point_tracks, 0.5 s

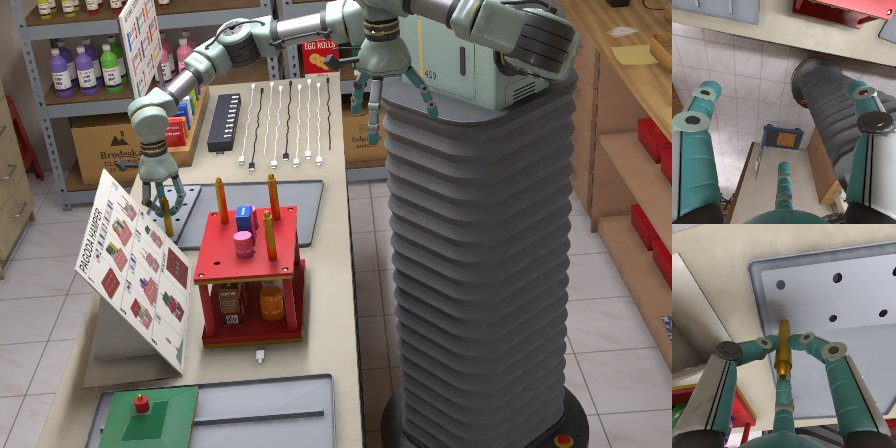R -402 -34 2254, 8 87 48, 66 -41 63, 13, tips 0 -14 146, 12 6 146, -13 7 146. L 90 -186 1676, 8 87 49, -65 -32 69, 142, tips 0 82 147, 71 -41 147, -71 -41 147. Base. Camera 1124, -8 -87 -49
0: (156.0, 162.7, 2.196)
1: (159.3, 211.3, 2.244)
2: (169.9, 205.8, 2.264)
3: (0.000, -0.014, 0.146)
4: (0.012, 0.006, 0.146)
5: (-0.013, 0.007, 0.146)
10: (382.3, 51.7, 1.617)
11: (355.6, 106.2, 1.731)
12: (419.2, 128.9, 1.620)
13: (0.000, 0.082, 0.147)
14: (0.071, -0.041, 0.147)
15: (-0.071, -0.041, 0.147)
base: (0.000, 0.000, 0.000)

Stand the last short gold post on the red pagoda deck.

0: (160.5, 135.2, 2.166)
1: (165.7, 184.0, 2.218)
2: (172.5, 180.6, 2.231)
3: (0.000, -0.005, 0.142)
4: (-0.001, -0.001, 0.139)
5: (-0.001, 0.000, 0.139)
10: (382.3, 51.8, 1.617)
11: (355.6, 106.2, 1.731)
12: (419.2, 128.9, 1.620)
